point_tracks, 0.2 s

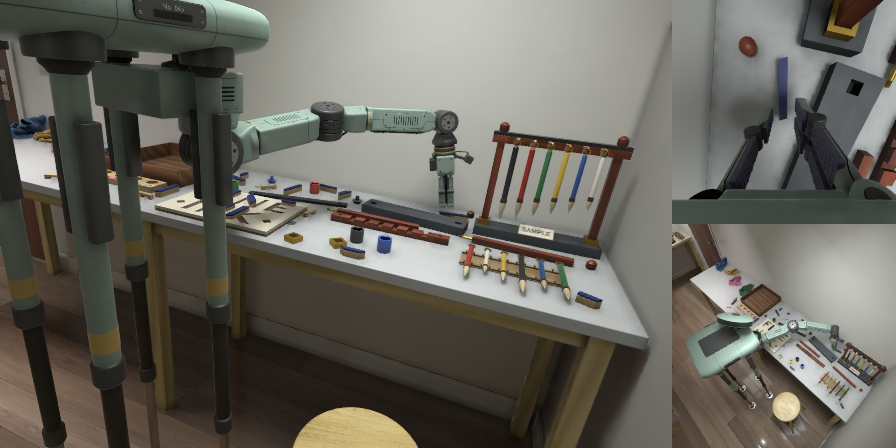R 354 -79 1334, 11 94 32, -19 34 -92, 27. Base. Camera 1243, 8 -93 -36
0: (444.0, 161.7, 1.295)
1: (444.6, 196.5, 1.355)
2: (445.4, 200.7, 1.312)
base: (0.000, 0.000, 0.000)

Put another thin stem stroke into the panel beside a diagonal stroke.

0: (443.2, 167.0, 1.302)
1: (443.8, 201.3, 1.363)
2: (444.6, 205.7, 1.319)
